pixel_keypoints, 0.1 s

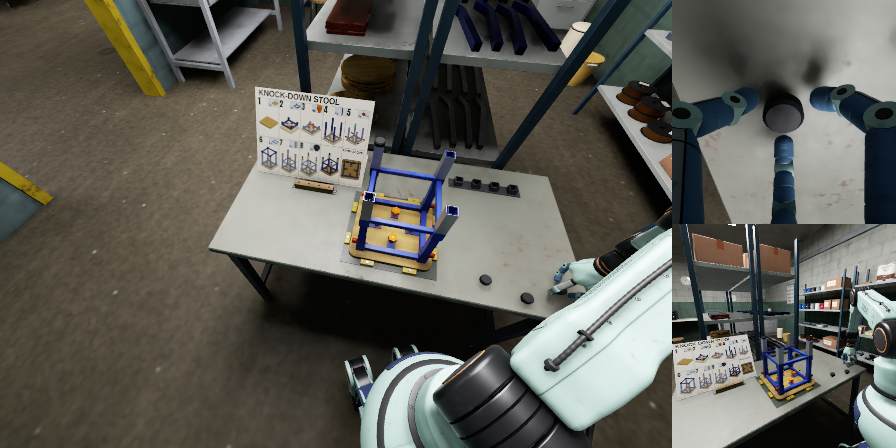R 700 199 775, -1 55 84, -73 -57 37, 47, tips 0 -31 147, 28 16 146, -27 16 147. Base. Camera 783, 0 -55 -84

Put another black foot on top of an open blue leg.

R756572500732604502714584498t500506500i495497500m505497500 B500500500
